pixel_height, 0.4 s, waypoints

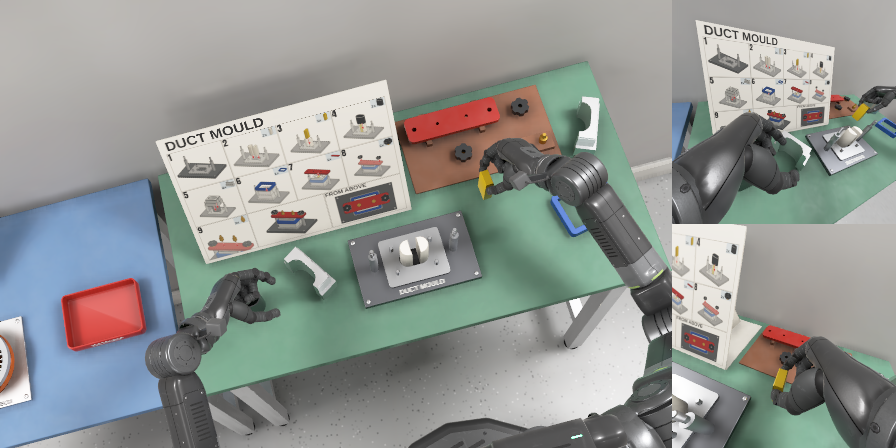R 136 1546 640, -49 87 -12, -28 -3 96, 16, tips 15 25 124, 15 66 125, 7 44 63, -10 41 57, -22 41 52. L -261 1499 409, 73 67 12, 16 0 -99, 27, tips 15 -17 125, 15 -76 126, 7 -43 74, -10 -40 66, -22 -39 60. Base. Camera 1641, -9 94 34, 100 10 0

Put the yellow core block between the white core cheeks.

R481181105500501501485t501517496i502484495m500500500r500500500l500500500 L269295142501500501501t500500500m500500500r500499499l500500500
